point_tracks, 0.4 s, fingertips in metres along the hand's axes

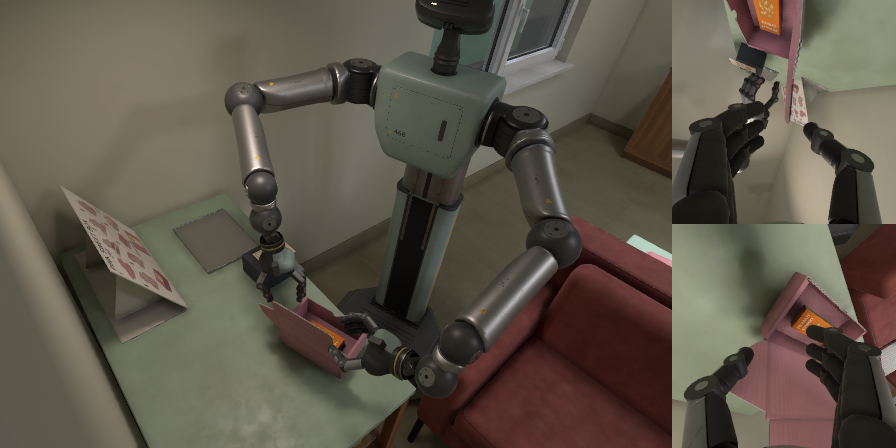R -133 186 1133, 15 85 50, 98 -18 1, 61, tips 0 -45 146, 23 34 147, 0 33 147, -23 33 147. L 15 252 935, -72 -11 68, -55 68 -47, 45, tips 0 32 145, 23 -31 146, 0 -31 146, -23 -31 147. Base. Camera 1824, 7 -75 -65
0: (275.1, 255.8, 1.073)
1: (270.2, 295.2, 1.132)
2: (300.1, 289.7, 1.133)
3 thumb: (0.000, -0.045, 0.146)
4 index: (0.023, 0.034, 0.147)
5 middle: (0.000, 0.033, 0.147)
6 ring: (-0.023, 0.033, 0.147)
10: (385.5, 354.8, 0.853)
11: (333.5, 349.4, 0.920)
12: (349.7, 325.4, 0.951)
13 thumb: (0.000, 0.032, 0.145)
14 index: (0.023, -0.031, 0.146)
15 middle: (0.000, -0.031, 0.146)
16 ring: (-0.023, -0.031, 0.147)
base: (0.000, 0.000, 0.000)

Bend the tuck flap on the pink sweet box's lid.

0: (253.8, 251.6, 1.073)
1: (257.1, 293.8, 1.122)
2: (282.1, 282.9, 1.135)
3 thumb: (0.000, -0.037, 0.146)
4 index: (0.023, 0.030, 0.146)
5 middle: (0.000, 0.030, 0.146)
6 ring: (-0.023, 0.029, 0.146)
10: (385.1, 354.8, 0.853)
11: (333.1, 349.6, 0.920)
12: (349.3, 325.4, 0.951)
